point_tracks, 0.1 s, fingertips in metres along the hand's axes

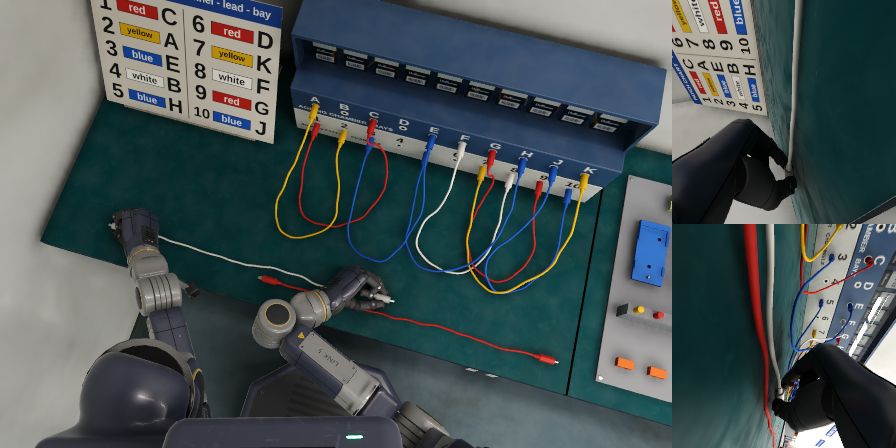R 85 144 1142, 80 37 46, 30 -93 23, 0, tips 14 37 124, 16 60 125, 7 44 67, -10 41 59, -21 40 54. L -435 6 1187, -79 -7 61, -26 94 -23, 1, tips 14 -35 124, 16 -58 126, 6 -45 63, -10 -43 56, -22 -42 51. Base. Camera 1148, -1 -28 -96
0: (329.0, 276.6, 1.086)
1: (377.3, 301.9, 1.139)
2: (380.2, 292.1, 1.144)
3 thumb: (0.014, 0.037, 0.124)
4 index: (0.016, 0.060, 0.125)
5 middle: (0.007, 0.044, 0.067)
6 ring: (-0.010, 0.041, 0.059)
7 little: (-0.021, 0.040, 0.054)
10: (156.1, 231.0, 1.114)
11: (118.6, 231.1, 1.185)
12: (122.2, 221.3, 1.190)
13 thumb: (0.014, -0.035, 0.124)
14 index: (0.016, -0.058, 0.126)
15 middle: (0.006, -0.045, 0.063)
16 ring: (-0.010, -0.043, 0.056)
17 little: (-0.022, -0.042, 0.051)
base: (0.000, 0.000, 0.000)

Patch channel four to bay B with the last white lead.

0: (327.5, 275.6, 1.074)
1: (377.1, 299.7, 1.128)
2: (379.7, 289.5, 1.133)
3 thumb: (0.017, 0.051, 0.119)
4 index: (0.019, 0.044, 0.119)
5 middle: (0.007, 0.044, 0.064)
6 ring: (-0.010, 0.041, 0.057)
7 little: (-0.021, 0.041, 0.052)
10: (156.3, 230.1, 1.101)
11: (119.0, 228.7, 1.173)
12: (122.8, 219.5, 1.177)
13 thumb: (0.016, -0.048, 0.120)
14 index: (0.019, -0.041, 0.119)
16 ring: (-0.010, -0.042, 0.056)
17 little: (-0.021, -0.041, 0.051)
